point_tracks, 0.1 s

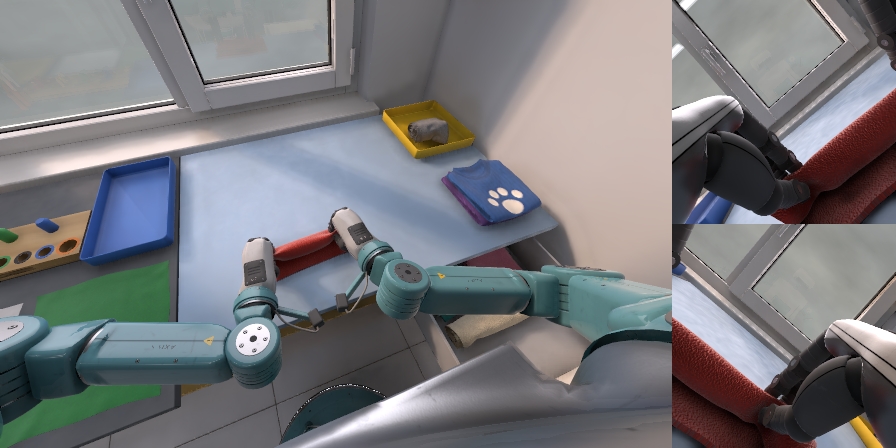R -3 13 545, -28 5 96, -32 -95 -5, 4, tips 15 30 124, 22 49 125, 3 50 126. L -141 62 511, -13 -1 99, 24 97 4, 4, tips 15 -30 125, 22 -50 125, 4 -49 127. Base. Head -20 54. Camera 1205, 0 -58 -81
0: (352.7, 227.2, 0.430)
1: (335.5, 233.8, 0.546)
2: (332.1, 223.5, 0.544)
3: (0.015, 0.030, 0.124)
4: (0.022, 0.049, 0.125)
5: (0.003, 0.050, 0.126)
10: (257.1, 262.2, 0.392)
11: (269.5, 258.0, 0.511)
12: (266.5, 246.8, 0.510)
13: (0.015, -0.030, 0.125)
14: (0.022, -0.050, 0.125)
15: (0.004, -0.049, 0.127)
base: (0.000, 0.000, 0.000)
head: (-0.351, 0.951)

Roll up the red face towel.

0: (358.3, 243.1, 0.429)
1: (337.5, 238.4, 0.544)
2: (334.9, 230.1, 0.540)
3: (0.017, 0.046, 0.120)
4: (0.020, 0.039, 0.121)
5: (0.004, 0.044, 0.123)
10: (262.6, 280.5, 0.390)
11: (271.4, 263.5, 0.508)
12: (268.9, 254.5, 0.505)
13: (0.016, -0.047, 0.120)
14: (0.020, -0.040, 0.122)
15: (0.005, -0.043, 0.123)
